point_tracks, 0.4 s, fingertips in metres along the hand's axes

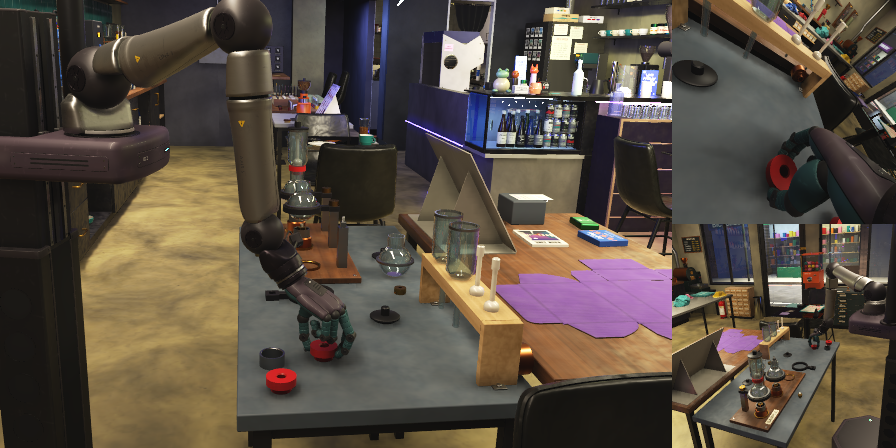R -23 223 1185, -3 96 26, 96 10 -26, 44, tips 15 18 125, 24 76 125, 6 78 125, -10 40 65, -21 40 59. Base. Camera 544, 3 -97 -26
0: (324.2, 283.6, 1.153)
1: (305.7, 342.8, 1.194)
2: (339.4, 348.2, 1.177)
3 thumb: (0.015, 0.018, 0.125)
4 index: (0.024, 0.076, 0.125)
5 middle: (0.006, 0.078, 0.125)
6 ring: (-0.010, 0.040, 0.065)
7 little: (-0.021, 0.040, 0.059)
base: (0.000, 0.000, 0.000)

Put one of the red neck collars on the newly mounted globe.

0: (324.2, 283.6, 1.153)
1: (310.2, 343.5, 1.191)
2: (334.8, 347.4, 1.179)
3 thumb: (0.015, 0.032, 0.122)
4 index: (0.024, 0.069, 0.124)
5 middle: (0.006, 0.069, 0.123)
6 ring: (-0.010, 0.040, 0.061)
7 little: (-0.020, 0.041, 0.055)
